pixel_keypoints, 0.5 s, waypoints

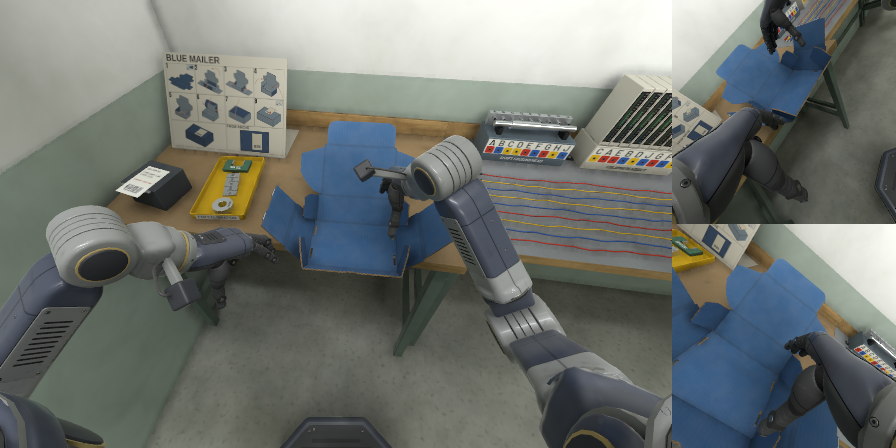R 113 -34 595, -9 62 78, 2 -78 63, 96, tips 15 -21 119, 21 106 124, 4 108 124, -13 110 120, -28 105 101. L -160 98 494, 8 67 74, -63 61 -48, 96, tips 15 12 123, 24 -106 124, 6 -106 125, -10 -40 66, -21 -39 60. Base. Head 0 48. Camera 1404, 0 -67 -75

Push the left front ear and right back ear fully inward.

R572414559555502568560445550t500510505i500496501m500495501r500494501l500498502 L421489536419596506458529529t499500500i500500500m500500500r500500500l500500500 E500499
